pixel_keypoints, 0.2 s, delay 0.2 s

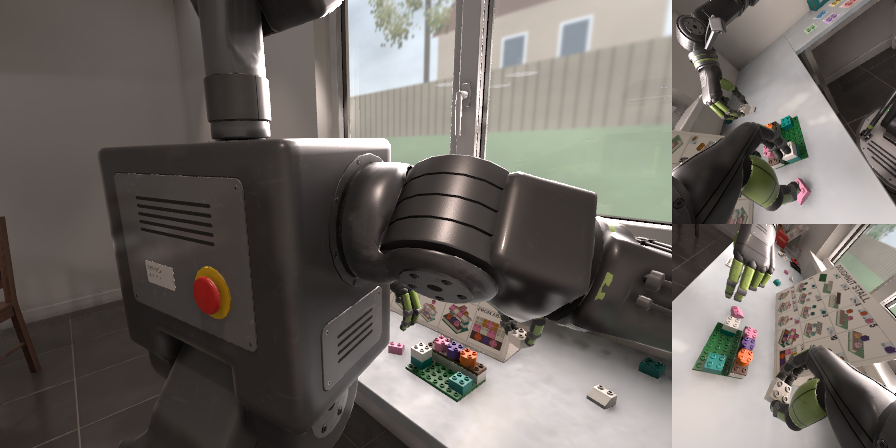R 353 209 662, 3 97 23, -27 -21 94, 26, tips 15 27 124, 24 67 125, 6 67 125, -10 42 56, -22 41 52. L 127 207 757, 3 97 23, -76 -12 64, 41, tips 14 -19 124, 24 -75 126, 7 -74 125, -10 -40 66, -21 -39 59. Base. Camera 1234, -3 -97 -22

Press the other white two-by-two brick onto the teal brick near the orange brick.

R639593497643687510630676484t503530488i498484495m499485494r500502499l500500500 L557562500546635497568645503t500501500i500500500m500500500r500500500l500500500
